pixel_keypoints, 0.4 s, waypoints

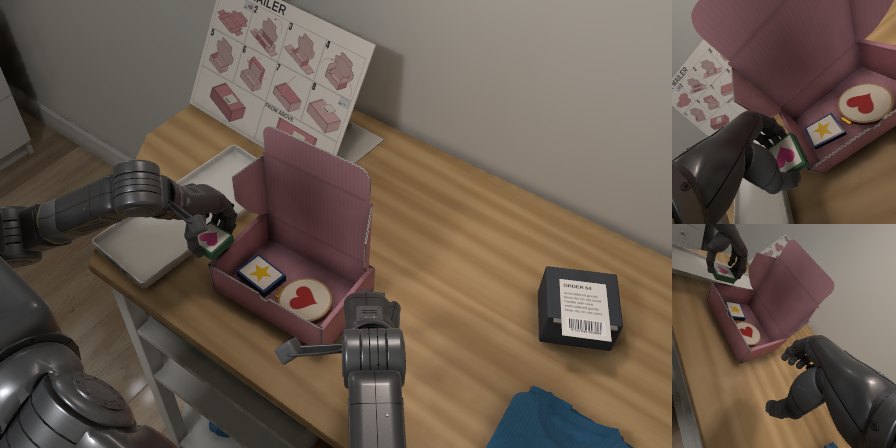R 33 172 1058, 1 54 84, 2 -84 54, 67, tips 15 6 125, 21 88 125, 4 88 125, -13 89 122, -27 89 109. L -214 26 1257, 0 67 74, -63 58 -52, 50, tips 16 -13 124, 21 -79 126, 4 -79 125, -13 -78 121, -28 -75 109. Base. Camera 1047, -1 -68 -74

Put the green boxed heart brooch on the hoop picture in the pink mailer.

R521619499520718498520631501t500501500i500500500m500499500l499501500 L424478474419566478441536473t500485498i500509499m500503499r500503500l500500500 B500500500
